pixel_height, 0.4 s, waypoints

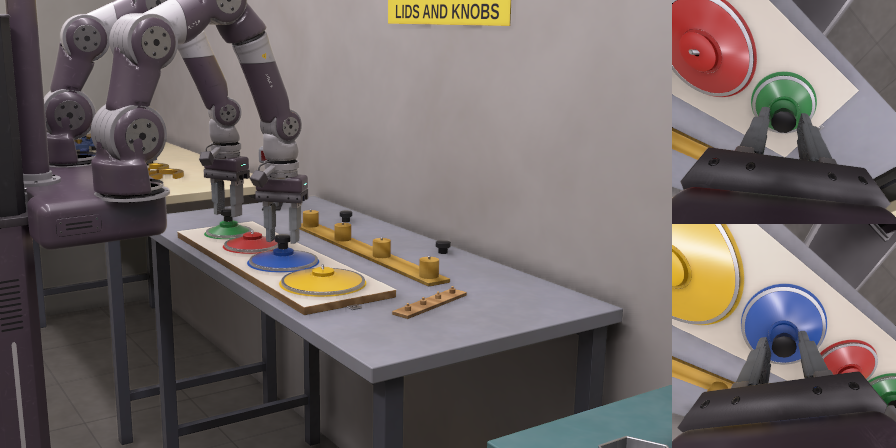R -109 441 1722, 0 100 0, -96 0 27, 40. L -248 442 1964, 0 100 0, -84 0 54, 40. Base. Camera 512, 0 24 97, 100 1 0

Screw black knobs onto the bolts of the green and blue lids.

R282235070500400500500 L227209070500400500500 B500500500
